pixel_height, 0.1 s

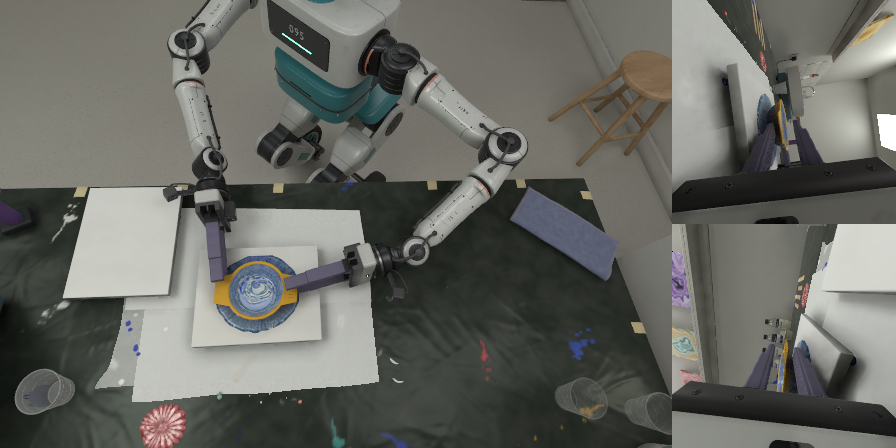R -177 736 216, 20 6 -98, -1 100 6, 34. L -34 737 203, -95 5 -30, -5 -100 -1, 34. Camera 809, 7 90 42, 100 -7 0

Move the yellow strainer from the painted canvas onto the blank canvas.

R218279072500500500500 L289286072500500500500
